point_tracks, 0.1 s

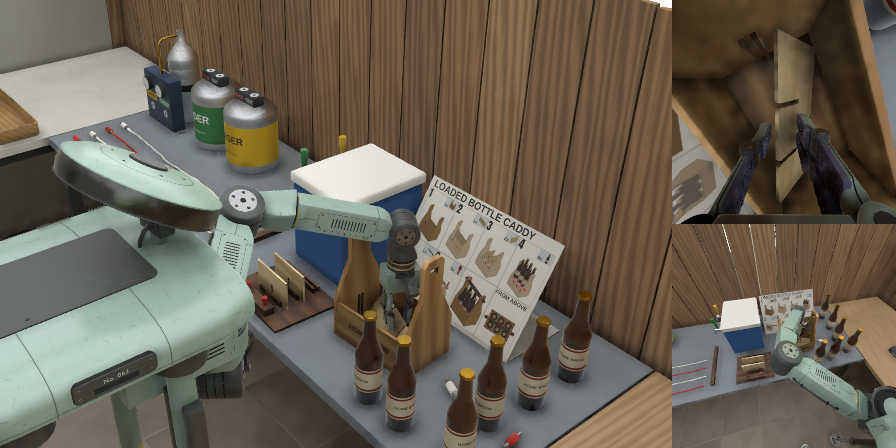R 145 219 1909, -1 85 53, -95 15 -26, 32. Base. Camera 1261, 0 -85 -53
0: (399.5, 274.6, 1.846)
1: (407.3, 314.4, 1.916)
2: (386.5, 318.5, 1.902)
base: (0.000, 0.000, 0.000)

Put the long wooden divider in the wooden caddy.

0: (395.9, 273.5, 1.840)
1: (401.5, 313.7, 1.909)
2: (386.0, 316.8, 1.899)
